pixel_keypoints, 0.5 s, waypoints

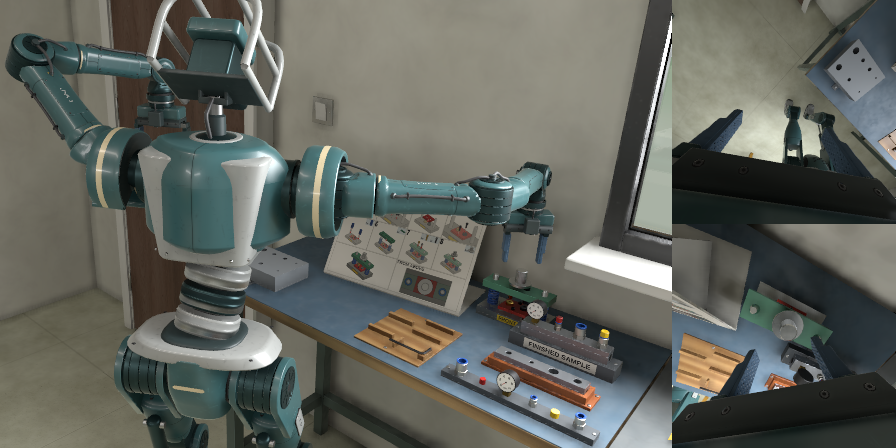R 458 82 1591, -5 93 35, 100 5 0, 73. L -440 -182 1650, -5 93 35, 98 11 -16, 110. Base. Camera 1597, 5 -93 -36

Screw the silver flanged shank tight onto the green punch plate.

R684468468659542459692536478 L326322500
